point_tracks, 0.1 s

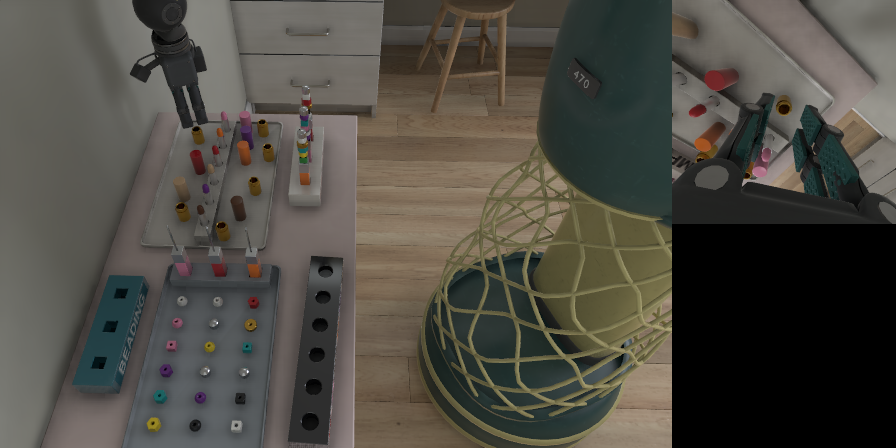R -291 -228 1072, 1 61 80, -35 -74 57, 33. Camera 796, 0 -61 -79
0: (175.5, 59.2, 0.977)
1: (193.0, 118.2, 1.057)
2: (187.8, 101.8, 1.088)

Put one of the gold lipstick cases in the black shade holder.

0: (175.8, 60.8, 0.979)
1: (193.2, 119.6, 1.060)
2: (188.1, 103.1, 1.090)
